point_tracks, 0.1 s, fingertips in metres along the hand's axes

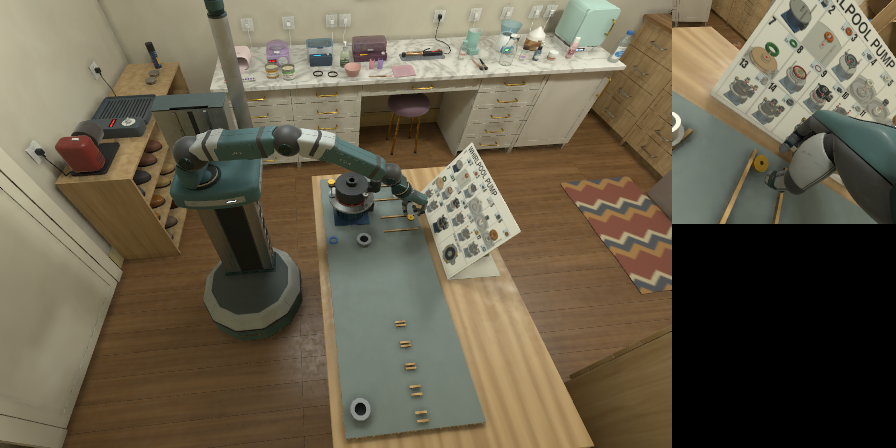R 297 -43 1285, 0 63 78, 100 6 -4, 21, tips 15 22 125, 15 72 126, 6 44 74. Base. Camera 1921, 0 -63 -78
0: (417.9, 190.1, 1.192)
1: (406.5, 211.5, 1.286)
2: (417.1, 212.1, 1.284)
3 thumb: (0.015, 0.022, 0.125)
4 index: (0.015, 0.072, 0.126)
5 middle: (0.006, 0.044, 0.074)
base: (0.000, 0.000, 0.000)

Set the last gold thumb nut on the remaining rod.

0: (417.3, 191.3, 1.197)
1: (406.2, 212.6, 1.292)
2: (416.6, 213.1, 1.290)
